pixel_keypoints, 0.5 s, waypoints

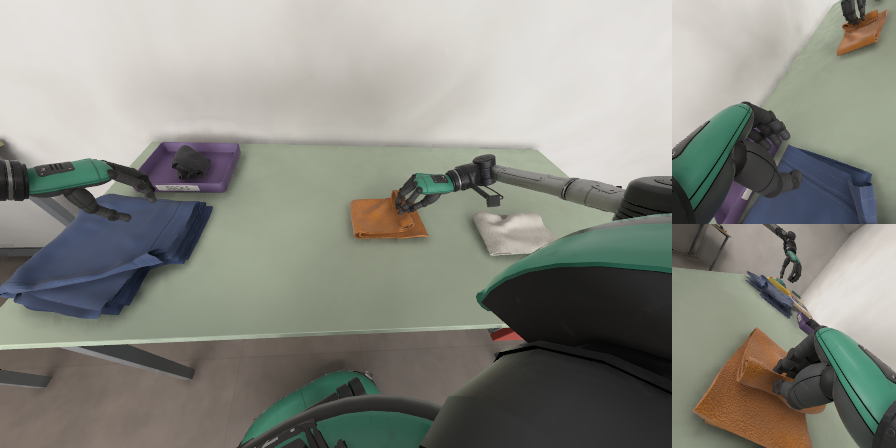R 192 -40 633, -54 60 59, -83 -28 -47, 3, tips 13 37 124, 22 55 127, 1 55 127, -13 50 123, -28 49 109. L -407 -37 457, 16 46 88, -65 72 -26, 42, tips 15 -18 124, 21 -75 125, 4 -76 125, -13 -75 122, -28 -78 109. Base. Head -26 43. Camera 1292, 5 -65 -76

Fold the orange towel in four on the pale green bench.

R597433494565480491562478498t508544474i496469485m505484491r501497499l500500500 L230412500t500500500i500500501m500500500r500501500
